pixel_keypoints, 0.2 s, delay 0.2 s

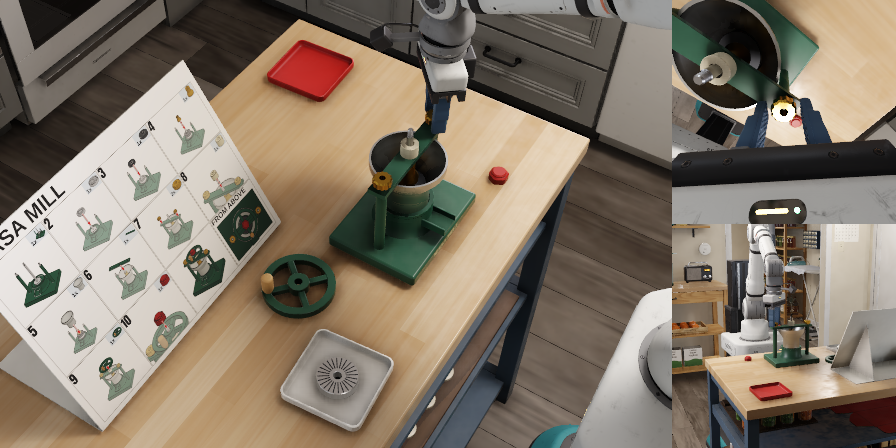R 145 -160 1357, 0 64 77, -14 -76 64, 35. Base. Camera 1116, 0 -64 -77

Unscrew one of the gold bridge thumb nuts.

R605241500592354501603318499 B500500500
